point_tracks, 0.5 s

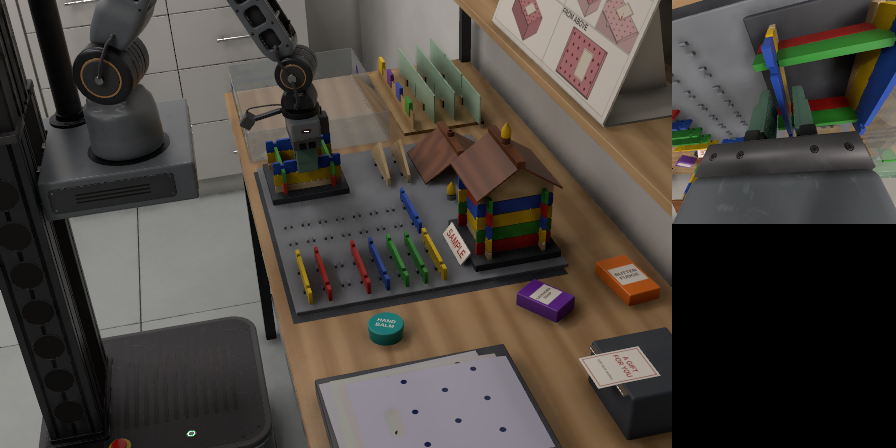R -57 -119 1713, 8 84 53, -20 -51 84, 22. Base. Camera 890, -7 -84 -53
0: (299.1, 102.7, 1.649)
1: (307.1, 165.5, 1.695)
2: (303.4, 155.4, 1.731)
base: (0.000, 0.000, 0.000)

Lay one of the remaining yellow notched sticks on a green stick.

0: (297.1, 92.2, 1.611)
1: (306.9, 156.4, 1.658)
2: (300.2, 146.8, 1.692)
